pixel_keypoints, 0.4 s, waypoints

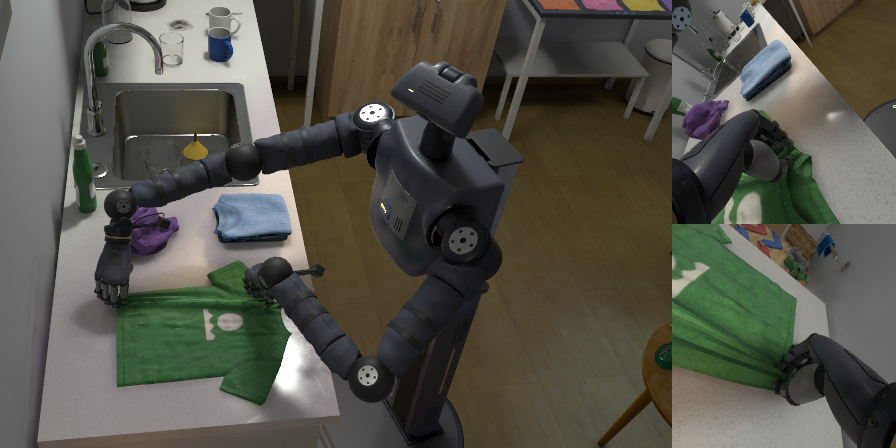R -503 172 1861, -11 74 66, 0 67 -75, 14, tips 15 33 124, 21 62 125, 4 63 125, -12 61 122, -28 63 110. L -166 179 1910, -12 74 67, 26 67 -69, 13, tips 15 -34 123, 21 -62 125, 4 -63 125, -12 -61 122, -28 -63 109. Base. Camera 1434, 11 -74 -66

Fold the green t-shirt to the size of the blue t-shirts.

R285556502290604500288614505t504531487i499483494m500491497r500496500l500496500 L433559501432615503430606499t505466484i499519492m501511496r500503500l500503500 B500500500
